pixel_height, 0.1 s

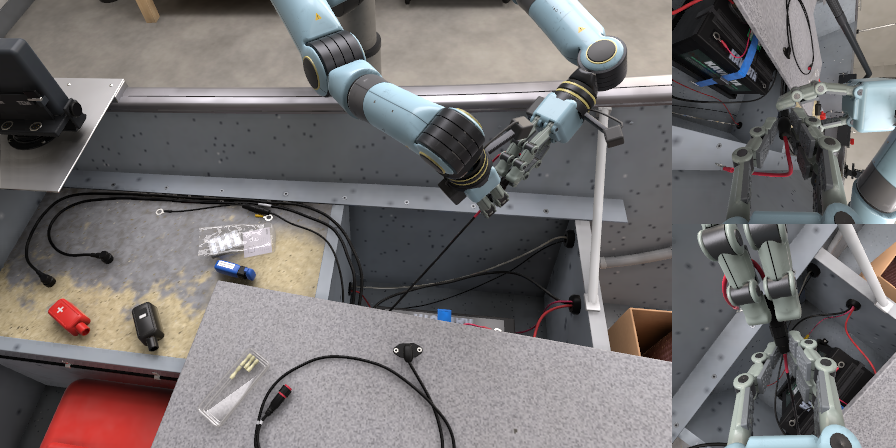R 186 668 478, 39 90 22, 51 -1 -86, 9. L 222 644 506, -66 46 -59, -48 -87 -13, 14. Camera 792, -9 83 56, 99 11 0

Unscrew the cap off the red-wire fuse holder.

R488200124500501500491 L508175149536476533486
